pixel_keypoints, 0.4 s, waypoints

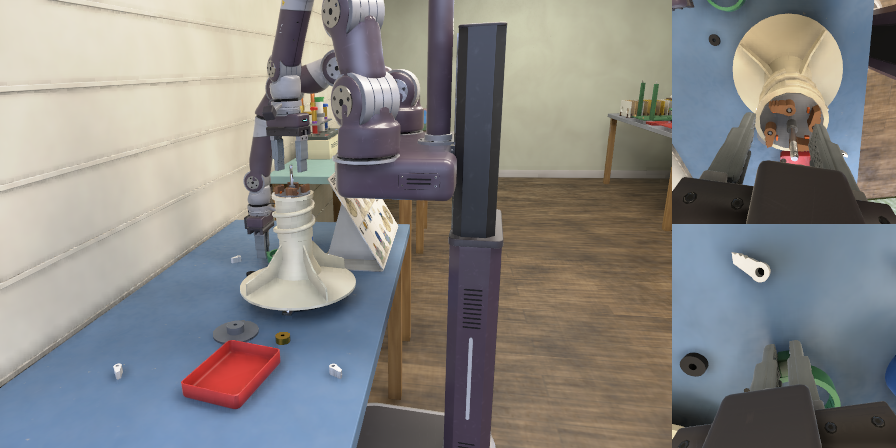R -219 87 1520, 3 96 29, 23 -29 93, 13. L -108 -139 1210, 4 96 28, 85 11 -51, 56. Base. Camera 548, -4 -96 -29

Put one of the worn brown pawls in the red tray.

R425492503426549507429546499 L452349511468425510444422512 B500500500
